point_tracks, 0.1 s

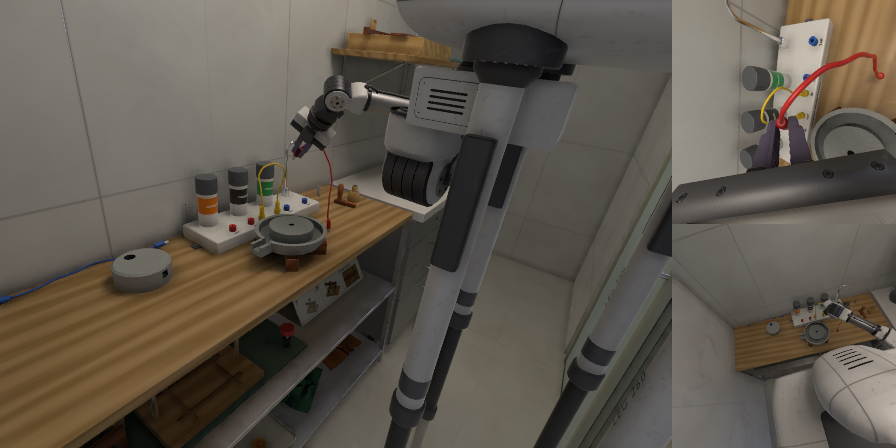R -107 -210 1008, -49 47 73, 76 63 11, 12. Base. Camera 1325, 10 -90 -43
0: (316.7, 121.7, 0.919)
1: (293.4, 146.3, 1.006)
2: (302.1, 153.7, 1.009)
base: (0.000, 0.000, 0.000)

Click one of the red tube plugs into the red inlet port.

0: (316.6, 121.7, 0.919)
1: (294.9, 147.7, 1.006)
2: (300.4, 152.4, 1.009)
